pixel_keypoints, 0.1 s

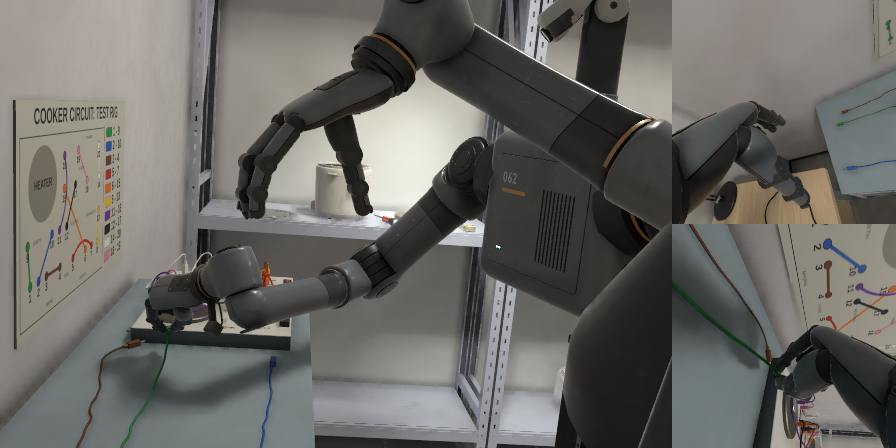R -296 180 1215, -17 64 75, -96 -27 2, 0, tips 15 38 123, 24 57 124, 6 45 63, -13 42 57. L -28 -21 670, -8 98 17, 93 1 37, 96, tips 17 13 122, 29 -106 123, 6 -107 125, -18 -107 121. Base. Camera 468, 8 -98 -17

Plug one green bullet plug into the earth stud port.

R342555521346633504332629503t507520492i498478490m500500500r500500500 L480280502525467501415463501 B500500500
